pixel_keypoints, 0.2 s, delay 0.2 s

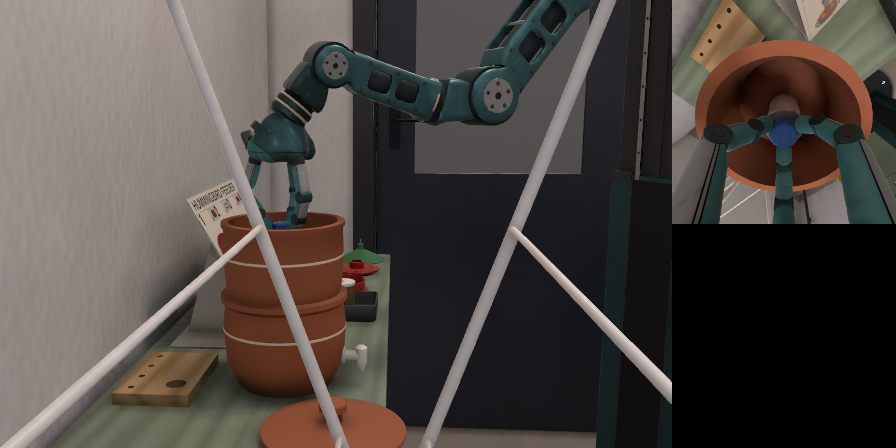R -80 -3 1036, 0 99 17, 99 -3 17, 30, tips 0 -23 153, 20 12 153, -21 12 154. Base. Camera 418, -1 -99 -17

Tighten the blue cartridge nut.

R446376500437495507458495494t500510496i490494495m513493494 B500500500
